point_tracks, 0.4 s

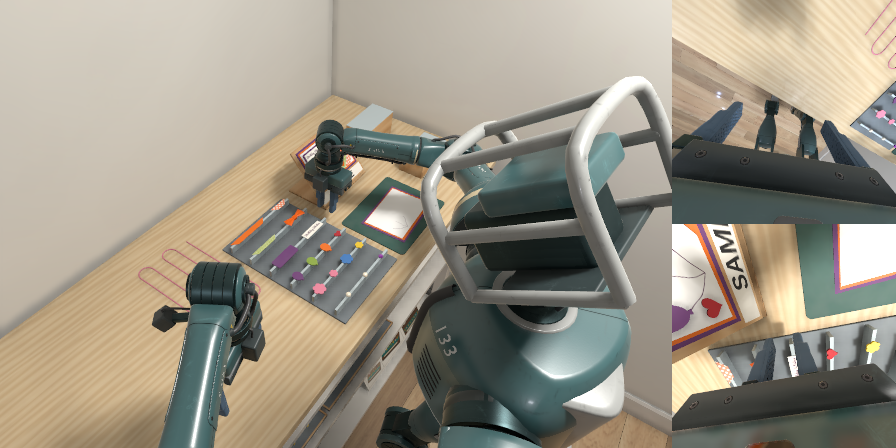R -24 -50 1270, -5 72 69, 83 41 -37, 26. L -147 223 745, -2 70 71, 29 -68 68, 110. Base. Camera 920, 2 -70 -71
0: (327.5, 166.6, 1.187)
1: (318.5, 200.2, 1.279)
2: (333.2, 207.3, 1.262)
10: (227.2, 326.8, 0.659)
11: (254.7, 334.7, 0.789)
12: (218.6, 410.6, 0.701)
base: (0.000, 0.000, 0.000)

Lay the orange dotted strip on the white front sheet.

0: (288.7, 160.7, 1.198)
1: (283.0, 193.6, 1.292)
2: (297.0, 200.6, 1.275)
10: (227.3, 326.8, 0.660)
11: (254.9, 334.7, 0.789)
12: (218.8, 410.6, 0.701)
